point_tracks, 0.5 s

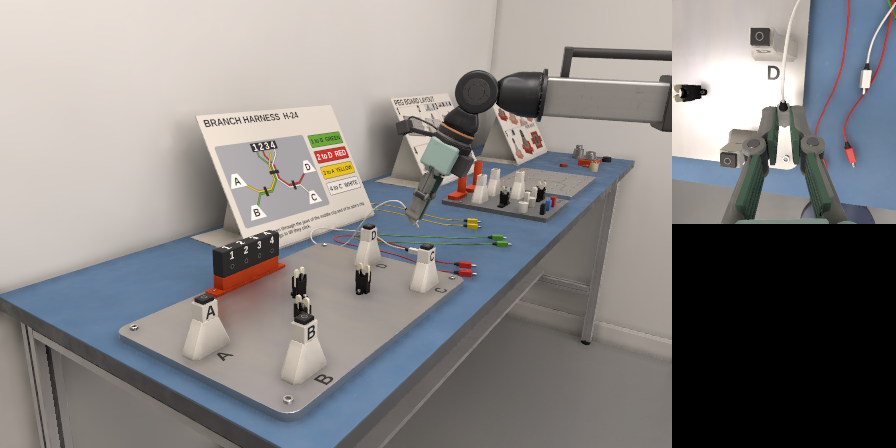R 145 -25 984, -39 85 34, 49 -12 86, 10. Base. Camera 383, 2 -96 -29
0: (446.5, 149.2, 0.942)
1: (412.6, 209.8, 0.971)
2: (418.7, 208.2, 0.996)
base: (0.000, 0.000, 0.000)

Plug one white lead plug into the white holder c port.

0: (509.7, 179.4, 0.850)
1: (437.4, 209.2, 0.883)
2: (438.6, 206.4, 0.901)
